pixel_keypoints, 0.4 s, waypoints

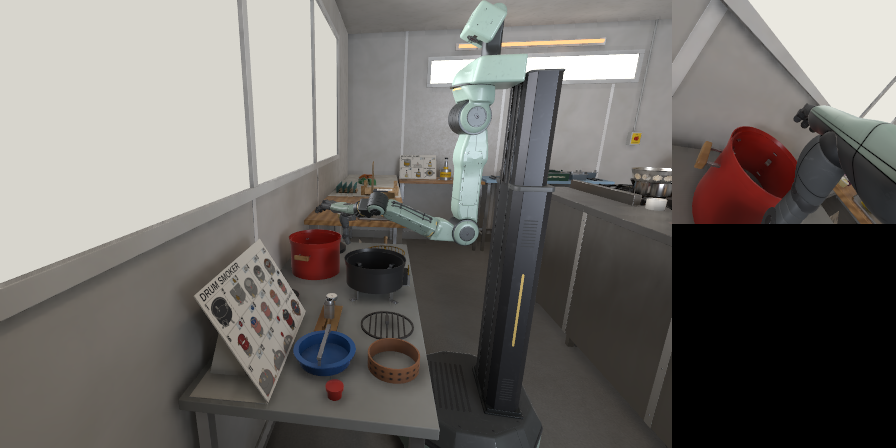R -20 20 1419, -36 74 57, -62 -65 45, 115, tips 19 -44 126, 27 155 126, 5 156 127, -16 156 123. Base. Camera 597, 0 -97 -25

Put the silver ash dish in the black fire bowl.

R503474494502523494483491494t500501501i500499501m500499501r500499501
